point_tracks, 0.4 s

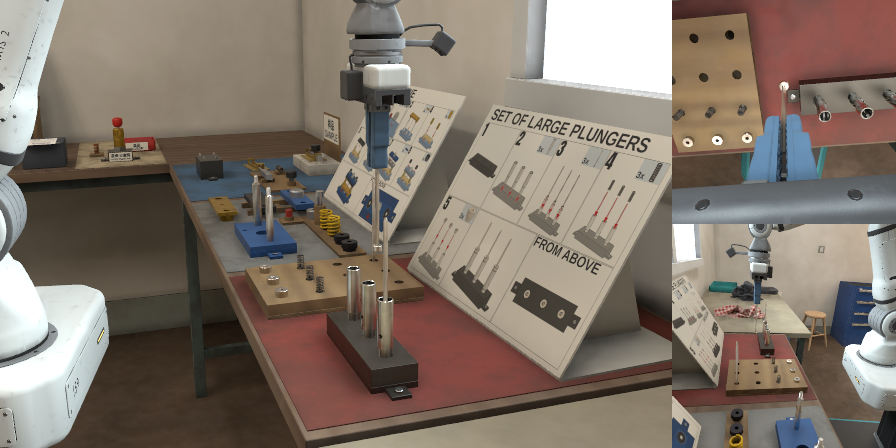R 54 -85 976, 2 96 26, 29 25 -92, 4. Camera 392, -2 -97 -26
0: (376.2, 62.9, 0.944)
1: (373.2, 155.7, 0.987)
2: (379.5, 158.8, 0.965)

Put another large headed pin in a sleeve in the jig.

0: (370.4, 50.3, 0.847)
1: (367.8, 154.2, 0.887)
2: (373.5, 156.9, 0.869)
